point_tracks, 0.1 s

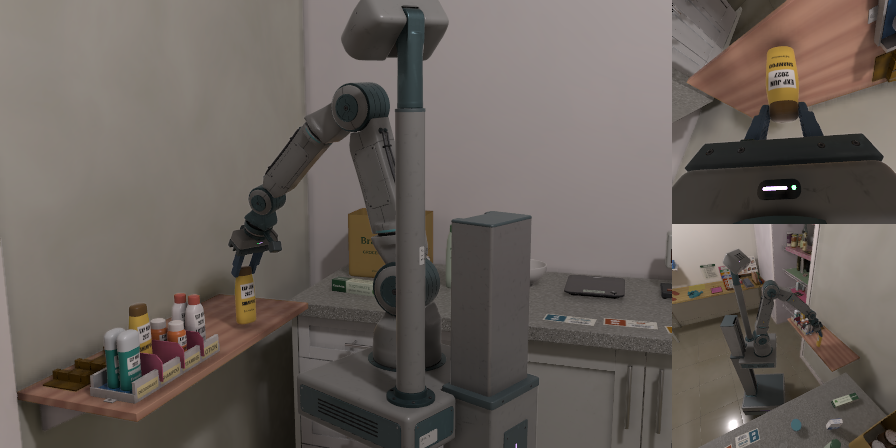R -233 116 1786, -32 79 52, -74 13 -66, 40. Base. Camera 1501, -2 -98 -17
0: (255.2, 231.6, 1.724)
1: (252.7, 266.8, 1.806)
2: (233.0, 271.0, 1.766)
base: (0.000, 0.000, 0.000)

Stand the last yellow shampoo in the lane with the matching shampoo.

0: (251.5, 222.9, 1.693)
1: (247.5, 259.5, 1.771)
2: (230.7, 262.9, 1.738)
